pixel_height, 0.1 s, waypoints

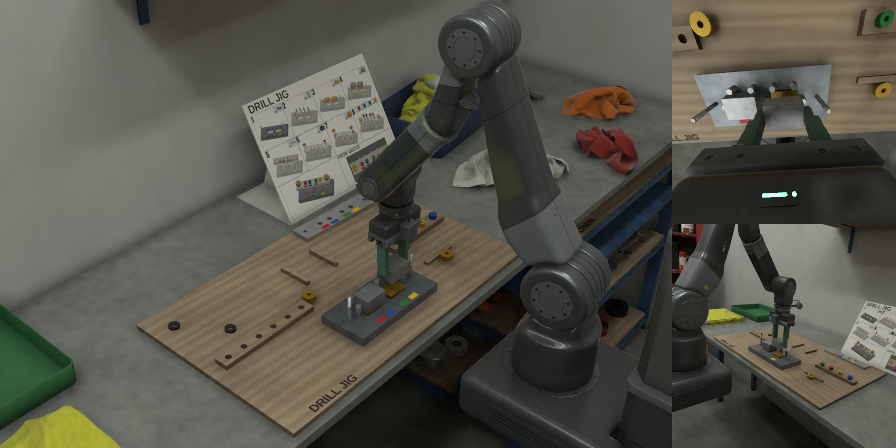R 115 1057 1463, 0 100 0, 66 0 75, 54. Base. Camera 1163, 0 55 84, 100 0 0

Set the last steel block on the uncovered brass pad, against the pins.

R392266095500500500490 B500500500
